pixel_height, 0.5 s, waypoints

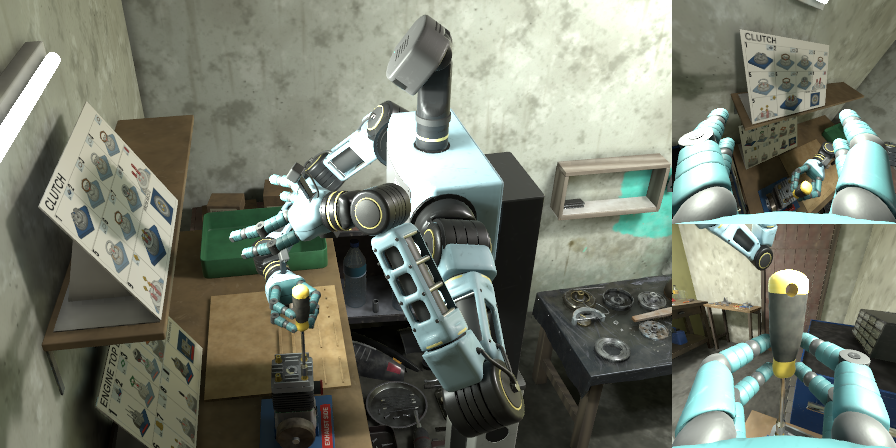R -99 942 1086, 38 3 -92, -92 -8 -38, 23, tips 18 -18 129, 19 21 131, -19 17 130, -19 -18 130. L -135 610 954, -82 32 47, 41 -23 88, 112, tips 19 66 131, 19 -66 131, -19 -66 131, -19 66 131. Base. Camera 1305, -2 55 83, 100 3 0

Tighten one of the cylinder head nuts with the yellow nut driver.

R300317365500500500485t500526486i501459473m501468483r501534481 L262215694500500500500 B500500500
